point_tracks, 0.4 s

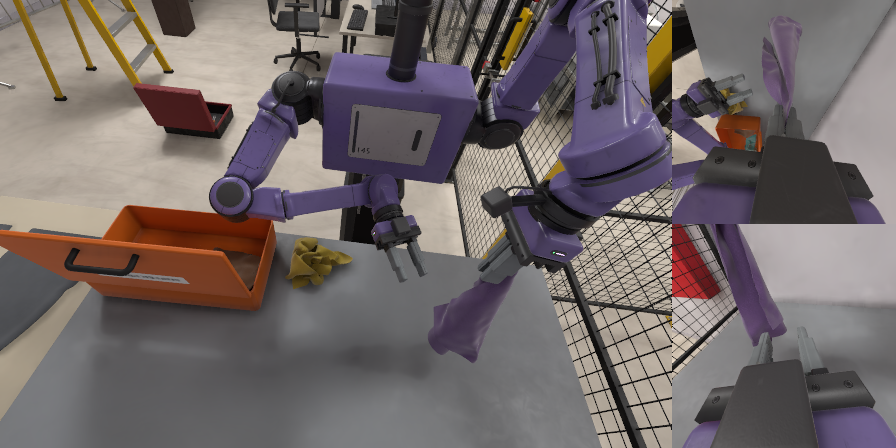R 164 105 663, 29 88 -37, -95 22 -23, 38. L 235 71 463, -24 66 71, -10 71 -69, 6. Base. Camera 1657, 4 -62 -78
0: (390.9, 222.7, 0.707)
1: (422.8, 268.5, 0.669)
2: (398.9, 275.4, 0.656)
10: (549.6, 216.0, 0.377)
11: (493.1, 277.2, 0.454)
12: (488.7, 262.9, 0.472)
base: (0.000, 0.000, 0.000)

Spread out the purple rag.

10: (549.7, 215.9, 0.377)
11: (492.9, 276.4, 0.455)
12: (489.0, 263.5, 0.471)
